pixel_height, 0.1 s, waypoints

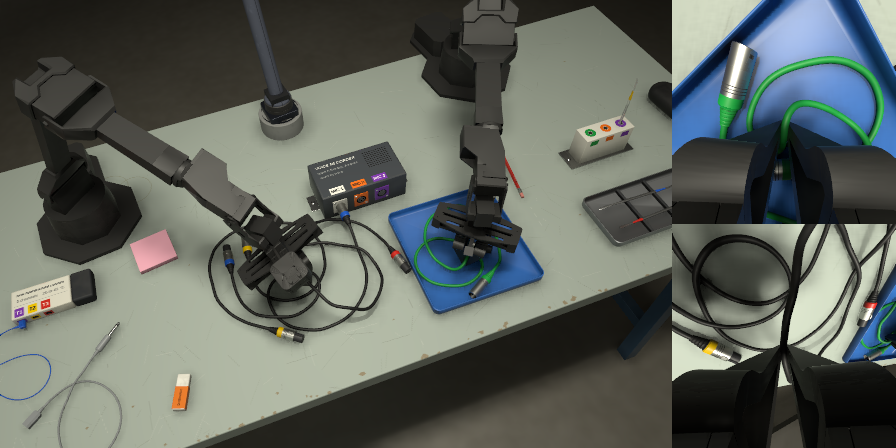R -103 857 519, 40 91 -7, 79 -31 52, 5. L 189 919 594, -6 100 -5, -91 -4 41, 4. Camera 943, -5 80 60, 100 6 0

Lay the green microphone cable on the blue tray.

R306280086500500501495 L466258024500500500496
